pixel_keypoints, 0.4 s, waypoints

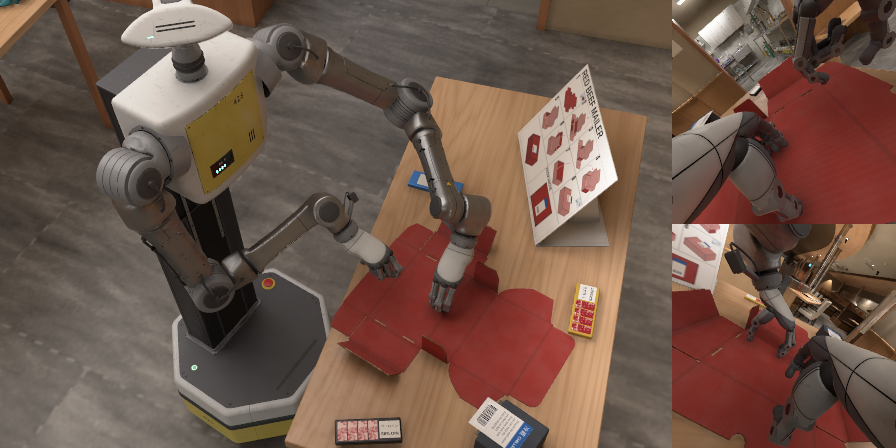R 119 118 1853, 24 61 75, 77 35 -53, 28, tips 15 20 122, 17 81 124, 7 47 80, -11 44 72. L 273 169 1861, 6 63 77, 46 -71 54, 76, tips 11 -5 134, 25 -97 135, 6 -98 135, -11 -97 131. Base. Camera 1592, -5 -62 -78

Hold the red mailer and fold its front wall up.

R525527518529564516541573519t500500500m500500500r500500500 L608560507613578508597624506t499503500i500500500m502493502r500500500
